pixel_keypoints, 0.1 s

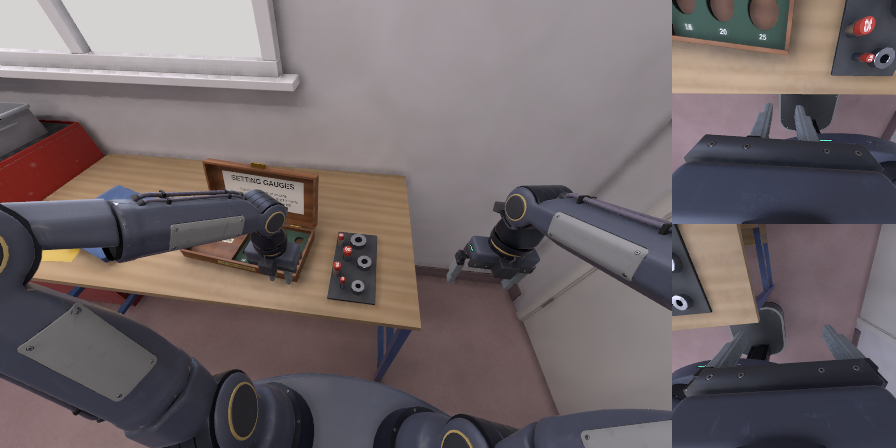R 321 125 552, 0 68 73, 99 10 -10, 110. L -137 132 611, -1 68 73, 98 16 -14, 32. Base. Head 8 47. Camera 1480, 0 -68 -73

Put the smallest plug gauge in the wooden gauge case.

R667533500611576501671587500 L461530537475576531457570532 B500500500
